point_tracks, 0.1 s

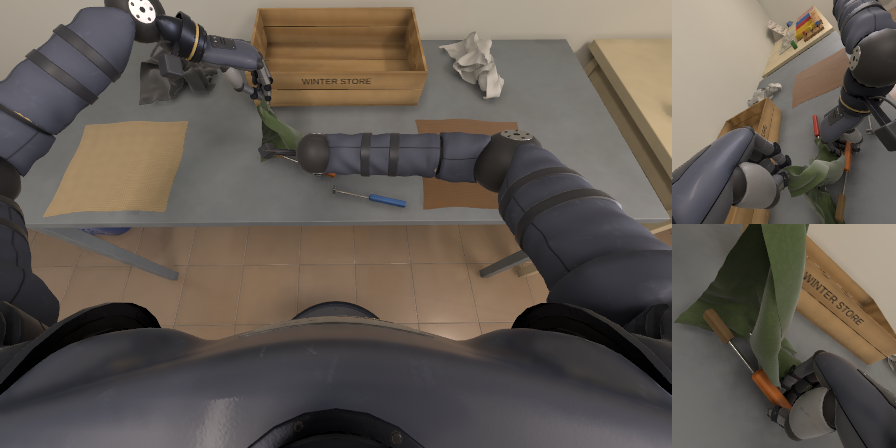R -41 -145 699, 0 40 91, 10 -91 40, 9, tips 20 37 124, 22 62 127, 3 59 126, -12 55 121, -27 53 109. L -162 -265 560, 13 36 92, -92 39 -2, 0, tips 15 -54 118, 23 -57 125, 4 -48 122, -12 -50 122, -28 -52 110. Base. Head 0 66. Camera 596, 0 -41 -91
0: (316.7, 136.6, 0.590)
1: (319.0, 172.9, 0.694)
2: (320.3, 163.9, 0.705)
3: (0.020, 0.037, 0.124)
4: (0.022, 0.062, 0.127)
5: (0.003, 0.059, 0.126)
6: (-0.012, 0.055, 0.121)
7: (-0.027, 0.053, 0.109)
10: (230.6, 42.2, 0.449)
11: (254.4, 100.2, 0.559)
12: (263.1, 96.6, 0.560)
13: (0.015, -0.054, 0.118)
14: (0.023, -0.057, 0.125)
15: (0.004, -0.048, 0.122)
16: (-0.012, -0.050, 0.122)
17: (-0.028, -0.052, 0.110)
base: (0.000, 0.000, 0.000)
head: (0.001, 1.150)

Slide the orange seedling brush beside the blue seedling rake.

0: (318.4, 137.3, 0.589)
1: (320.7, 172.2, 0.695)
2: (321.5, 165.9, 0.703)
3: (0.019, 0.065, 0.111)
4: (0.020, 0.041, 0.119)
5: (0.004, 0.049, 0.122)
6: (-0.012, 0.053, 0.120)
10: (230.5, 42.2, 0.449)
11: (254.4, 100.1, 0.560)
12: (263.1, 96.6, 0.560)
13: (0.020, -0.076, 0.103)
14: (0.020, -0.034, 0.115)
15: (0.005, -0.045, 0.120)
17: (-0.028, -0.051, 0.110)
